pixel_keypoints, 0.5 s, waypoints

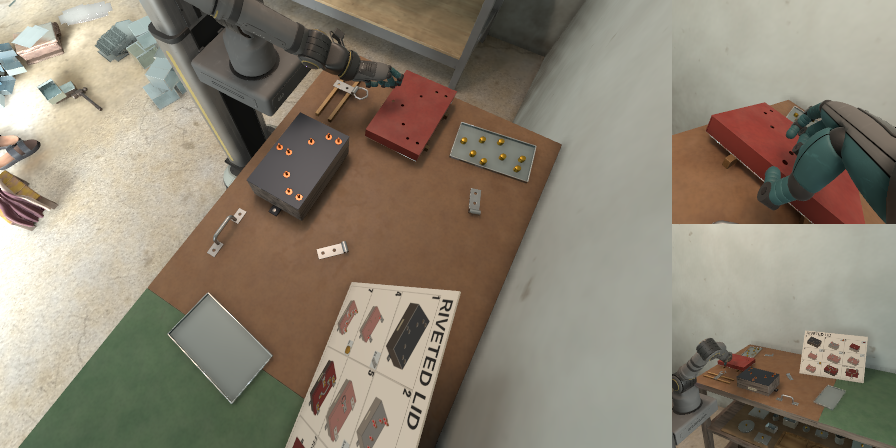R 131 -357 806, 44 11 89, 87 18 -45, 25, tips 13 13 91, 14 65 91, 5 36 62. Base. Camera 702, -1 -35 -94

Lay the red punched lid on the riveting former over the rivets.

R535273529546312522563314512t500497500i499503500m500500500 B500500500
